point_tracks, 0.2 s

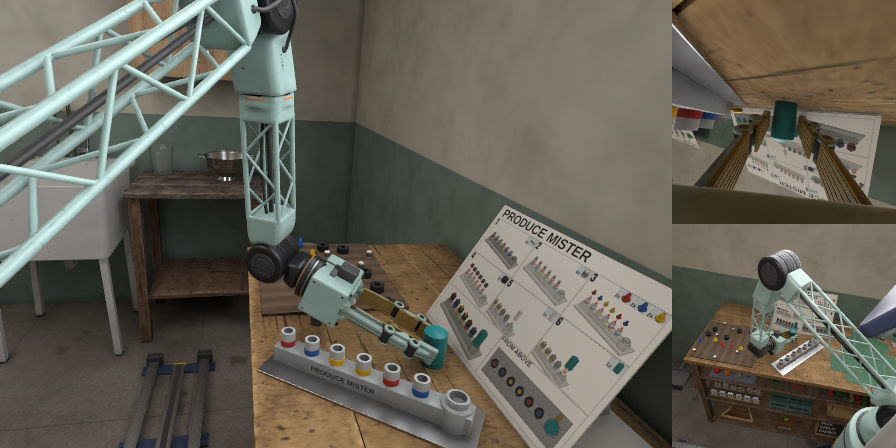R 168 222 830, 87 47 -15, 31 -30 90, 56. Base. Camera 1374, 6 -94 -33
0: (367.8, 308.7, 0.848)
1: (421.1, 351.2, 0.796)
2: (426.2, 329.7, 0.864)
base: (0.000, 0.000, 0.000)

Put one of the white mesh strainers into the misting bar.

0: (364.1, 302.3, 0.847)
1: (417.2, 344.4, 0.794)
2: (422.7, 323.4, 0.863)
